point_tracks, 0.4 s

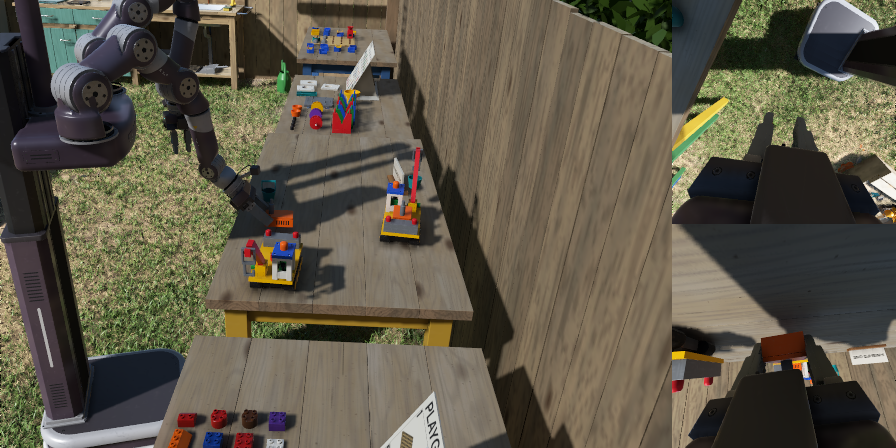R -207 -24 1808, 68 64 34, -6 -41 91, 55. L -501 -246 1941, -4 89 46, -89 18 -42, 30. Base. Camera 1677, 4 -89 -46
0: (237.5, 189.0, 1.767)
1: (266.3, 220.3, 1.774)
2: (267.3, 210.3, 1.843)
10: (178.1, 111.5, 1.886)
11: (173.2, 148.4, 1.931)
12: (188.6, 146.5, 1.952)
base: (0.000, 0.000, 0.000)

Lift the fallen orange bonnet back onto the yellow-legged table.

0: (238.1, 193.2, 1.779)
1: (265.6, 224.7, 1.790)
2: (268.0, 215.0, 1.848)
